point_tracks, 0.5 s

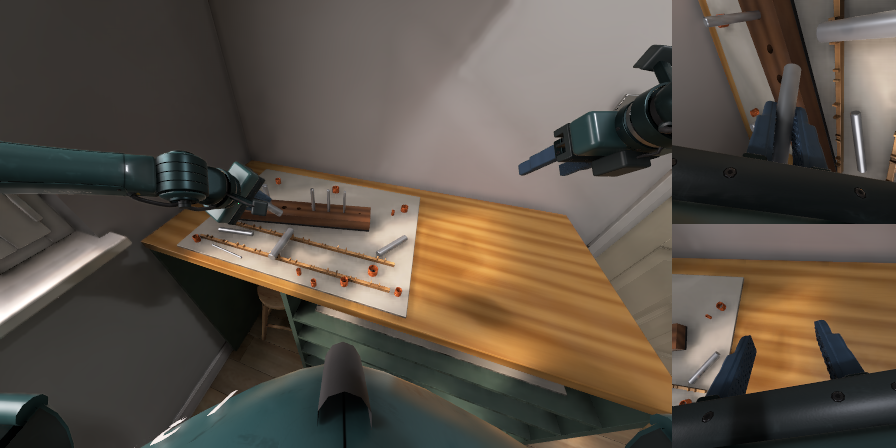R 362 -96 383, 2 14 99, 100 1 -2, 60. L -173 -50 524, 22 7 97, -59 80 8, 16. Base. Head 1 42. Camera 418, 0 -74 -67
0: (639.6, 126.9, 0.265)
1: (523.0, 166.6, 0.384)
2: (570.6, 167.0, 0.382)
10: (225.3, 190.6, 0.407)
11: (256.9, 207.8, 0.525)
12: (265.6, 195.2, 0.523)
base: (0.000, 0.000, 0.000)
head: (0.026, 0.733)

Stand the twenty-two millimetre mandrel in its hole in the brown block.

0: (639.6, 127.1, 0.265)
1: (523.1, 166.7, 0.384)
2: (570.7, 167.1, 0.382)
10: (193.6, 170.7, 0.439)
11: (230.2, 185.0, 0.559)
12: (237.3, 184.7, 0.554)
